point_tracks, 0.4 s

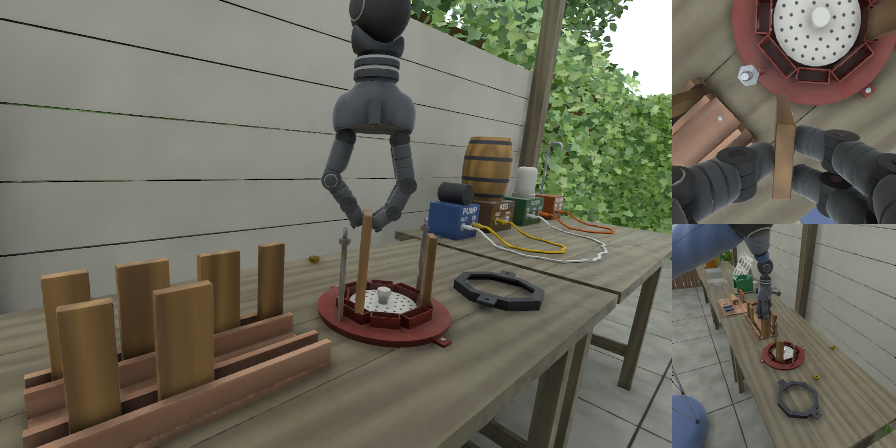R 46 -14 507, -4 98 21, 100 6 -7, 7, tips 0 -16 176, 15 14 178, -15 14 178. Base. Camera 297, 6 -98 -20
0: (372.2, 126.4, 0.481)
1: (357.6, 212.6, 0.508)
2: (376.5, 213.6, 0.506)
3: (0.000, -0.016, 0.176)
4: (0.015, 0.014, 0.178)
5: (-0.015, 0.014, 0.178)
base: (0.000, 0.000, 0.000)

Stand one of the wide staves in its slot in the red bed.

0: (393.3, 131.1, 0.565)
1: (383.6, 205.3, 0.590)
2: (394.6, 204.9, 0.596)
3: (0.000, 0.011, 0.162)
4: (0.015, -0.007, 0.168)
5: (-0.015, -0.007, 0.168)
